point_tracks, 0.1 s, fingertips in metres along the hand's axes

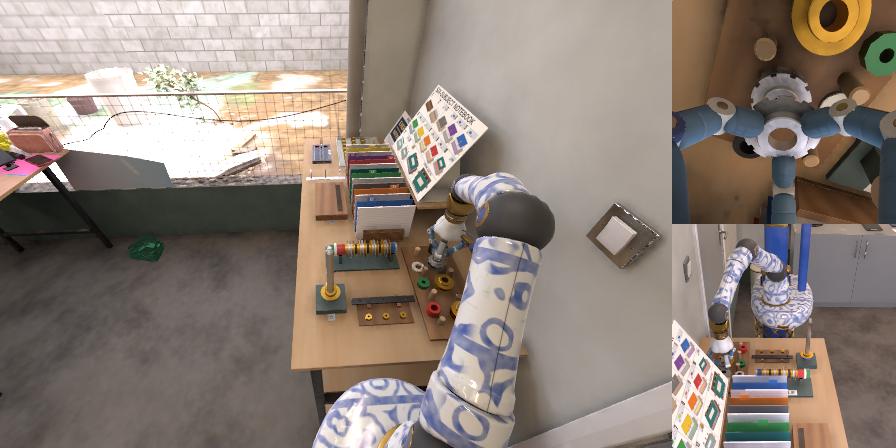R 336 91 869, -1 73 68, -100 -4 3, 30, tips 0 -24 131, 19 11 132, -20 11 132. Base. Camera 735, 0 -74 -68
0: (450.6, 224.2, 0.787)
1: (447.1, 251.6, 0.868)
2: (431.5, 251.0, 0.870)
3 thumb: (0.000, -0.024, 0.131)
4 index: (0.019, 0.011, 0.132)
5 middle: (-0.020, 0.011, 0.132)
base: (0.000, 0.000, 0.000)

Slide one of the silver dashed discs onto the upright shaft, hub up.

0: (451.3, 212.2, 0.750)
1: (445.1, 242.0, 0.831)
2: (433.8, 241.6, 0.832)
3 thumb: (0.000, -0.017, 0.128)
4 index: (0.007, 0.005, 0.125)
5 middle: (-0.008, 0.005, 0.125)
